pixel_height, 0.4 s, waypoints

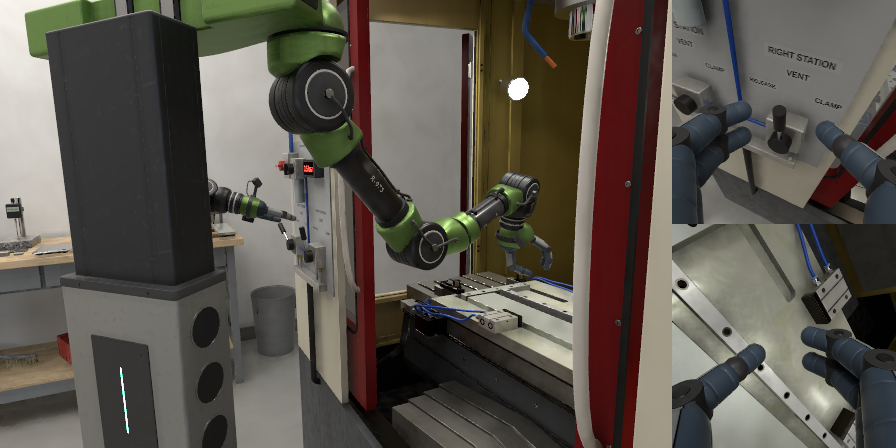R 525 311 1128, 59 79 16, 81 -56 -19, 28, tips 0 -24 145, 12 22 146, -12 22 146. L -160 172 1276, 70 34 63, 67 0 -74, 51, tips 0 35 145, 12 -34 147, -12 -34 147. Camera 422, -1 15 99, 100 3 0

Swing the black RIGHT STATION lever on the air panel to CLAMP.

R535267110500500500501t500500500i500500500m500500500 L289221233497501504501t500500500i500500500m500500500
